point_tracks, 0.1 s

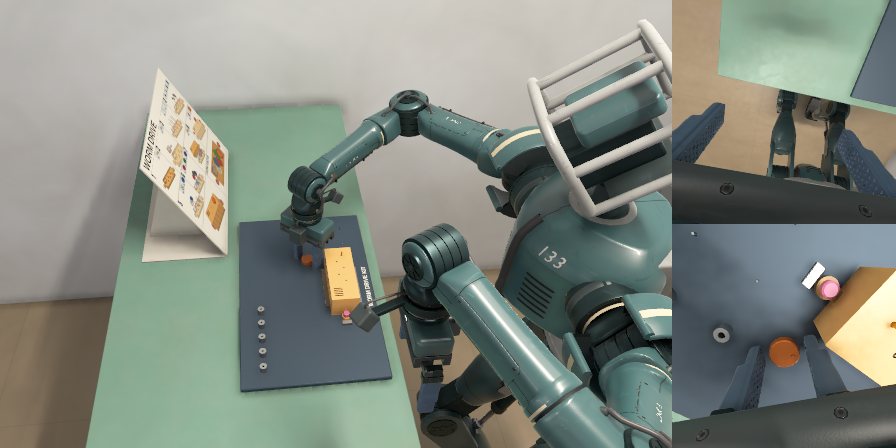R -64 76 1450, -2 75 66, 84 38 -40, 39. L 109 192 876, -2 75 66, -11 -66 74, 110. Base. Camera 1047, 2 -75 -66
0: (306.1, 216.3, 1.371)
1: (295.8, 251.6, 1.462)
2: (317.4, 262.1, 1.438)
10: (425.2, 305.9, 0.796)
11: (405.7, 327.5, 0.924)
12: (425.6, 406.6, 0.827)
base: (0.000, 0.000, 0.000)

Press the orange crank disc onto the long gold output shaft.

0: (306.2, 216.3, 1.370)
1: (295.8, 251.6, 1.462)
2: (317.4, 262.1, 1.438)
10: (425.3, 306.0, 0.796)
11: (405.8, 327.5, 0.924)
12: (425.7, 406.6, 0.827)
